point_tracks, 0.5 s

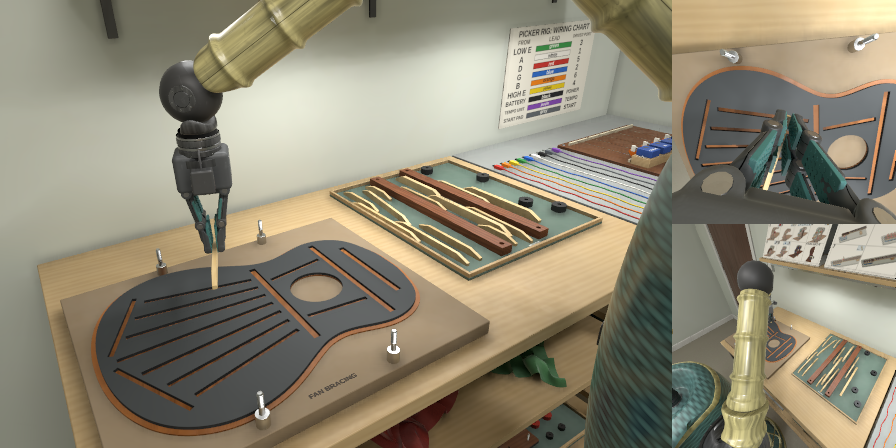R -198 20 823, 3 89 45, 98 -11 16, 6. Base. Camera 501, -2 -89 -45
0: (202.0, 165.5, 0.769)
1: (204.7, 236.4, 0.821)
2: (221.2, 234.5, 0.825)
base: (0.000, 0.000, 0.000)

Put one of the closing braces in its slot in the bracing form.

0: (122.0, 192.6, 0.698)
1: (131.7, 267.8, 0.751)
2: (145.7, 266.6, 0.753)
